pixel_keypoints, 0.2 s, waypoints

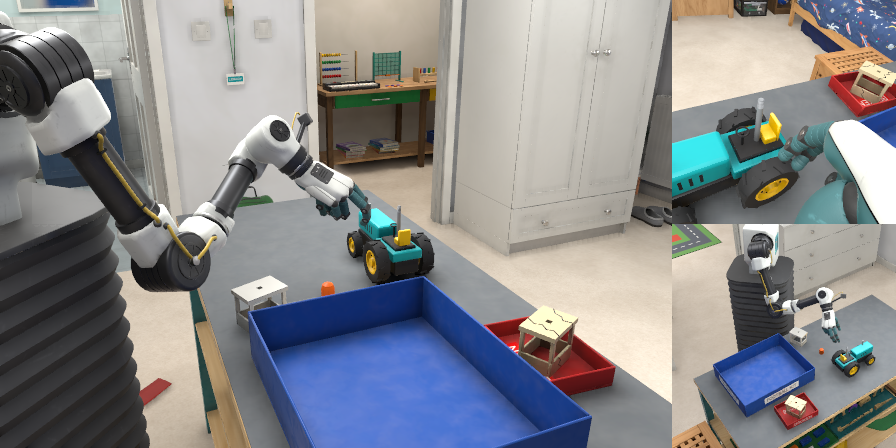R 16 -21 1172, 21 69 69, 89 15 -43, 80, tips 15 -1 124, 24 94 125, 6 94 125, -10 40 66, -22 39 60. Base. Camera 561, -2 -93 -37

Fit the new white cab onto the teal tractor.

R475409535464467531509477537t500500500i500500500m500500500r500500500l500500500 B500500500
